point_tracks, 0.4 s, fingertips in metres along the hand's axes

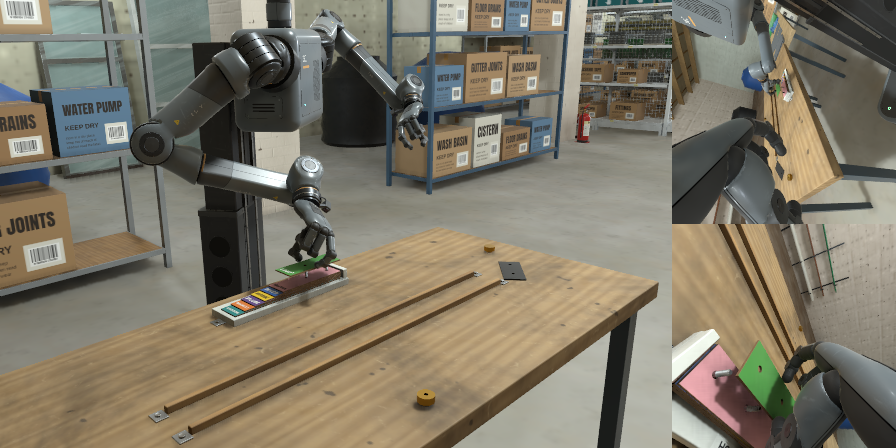R -66 86 1303, -37 92 -13, 62 14 -77, 27, tips 17 17 108, 27 75 109, 6 45 64, -14 43 57. L 253 -239 1868, 42 90 -10, 54 -16 83, 36, tips 17 -10 113, 27 -82 114, 6 -44 74, -13 -40 66. Base. Camera 525, -2 -96 -28
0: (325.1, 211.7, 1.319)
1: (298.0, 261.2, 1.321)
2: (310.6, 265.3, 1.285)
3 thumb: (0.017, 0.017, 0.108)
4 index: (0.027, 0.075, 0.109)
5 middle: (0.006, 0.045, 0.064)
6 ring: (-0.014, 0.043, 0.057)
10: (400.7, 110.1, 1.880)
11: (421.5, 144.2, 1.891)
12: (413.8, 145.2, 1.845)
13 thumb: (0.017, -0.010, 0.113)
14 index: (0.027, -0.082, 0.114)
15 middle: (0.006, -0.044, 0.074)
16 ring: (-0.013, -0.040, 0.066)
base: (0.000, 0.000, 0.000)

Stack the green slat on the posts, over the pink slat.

0: (325.9, 212.7, 1.342)
1: (301.2, 262.0, 1.339)
2: (309.4, 264.7, 1.315)
3 thumb: (0.020, 0.032, 0.104)
4 index: (0.026, 0.061, 0.103)
6 ring: (-0.013, 0.043, 0.057)
10: (400.7, 110.1, 1.880)
11: (421.6, 144.2, 1.892)
12: (413.8, 145.2, 1.845)
15 middle: (0.006, -0.044, 0.075)
16 ring: (-0.013, -0.041, 0.066)
